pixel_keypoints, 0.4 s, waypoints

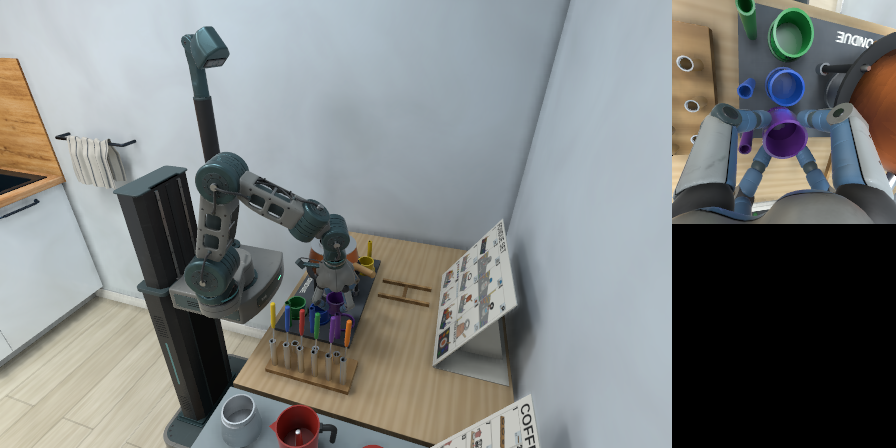R 1 219 1054, 2 76 66, 83 -38 41, 52, tips 0 -35 157, 36 0 157, 0 36 157, -35 0 157. Base. Camera 1671, 0 -87 -49

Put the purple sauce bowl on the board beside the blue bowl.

R505588523498635524514620518t500509497i486500495m500485495r515500495
